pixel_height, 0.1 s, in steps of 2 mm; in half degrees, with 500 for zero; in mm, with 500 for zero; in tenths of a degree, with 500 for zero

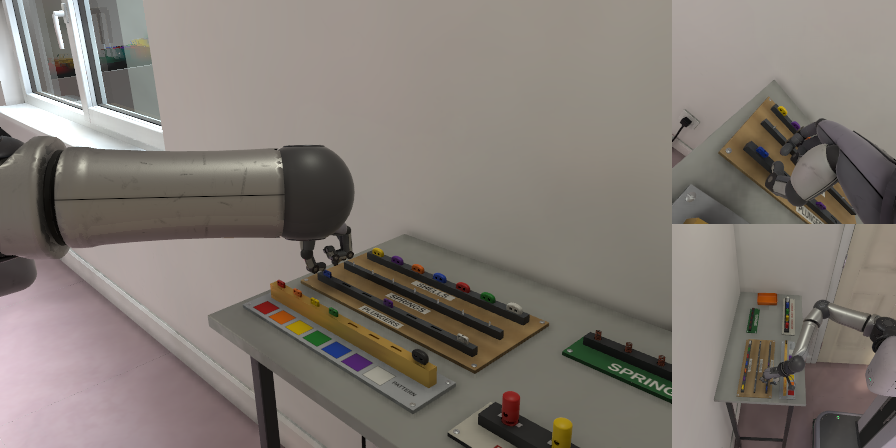R -32 447 920, 8 100 5, 82 -10 56, 4, tips 15 27 91, 15 52 92, 5 36 62, -8 34 56. Base. Camera 1265, -2 38 93, 100 5 0

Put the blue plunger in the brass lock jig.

R329268405501500500501t500500500i500499500m500500500r500500500 B500500500
